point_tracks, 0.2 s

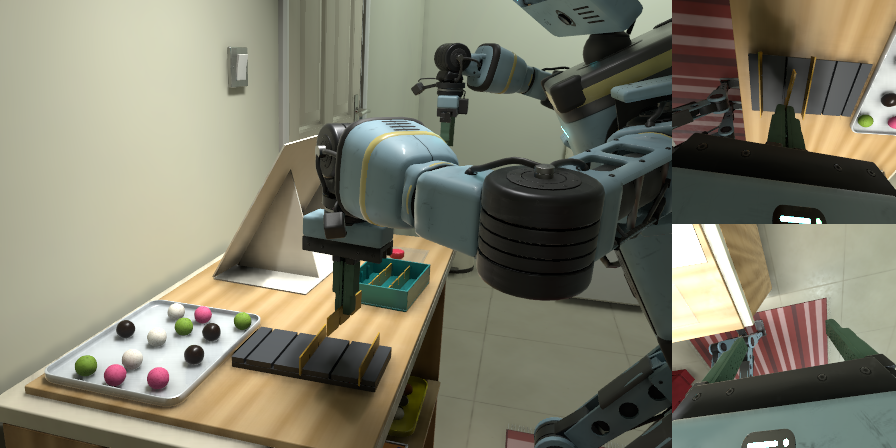R 276 -198 1508, -1 96 27, 27 -26 93, 110. L 13 107 821, -3 96 27, -90 -14 41, 1. Base. Camera 423, 2 -96 -27
0: (449.0, 94.4, 1.476)
1: (443.0, 147.3, 1.448)
2: (448.4, 140.1, 1.568)
10: (347.4, 216.8, 0.788)
11: (337.3, 300.9, 0.825)
12: (351.3, 303.9, 0.816)
base: (0.000, 0.000, 0.000)

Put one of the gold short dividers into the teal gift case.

0: (448.9, 94.3, 1.476)
1: (442.9, 147.2, 1.448)
2: (448.3, 140.1, 1.569)
10: (357.9, 202.1, 0.829)
11: (348.5, 282.5, 0.867)
12: (359.6, 286.2, 0.855)
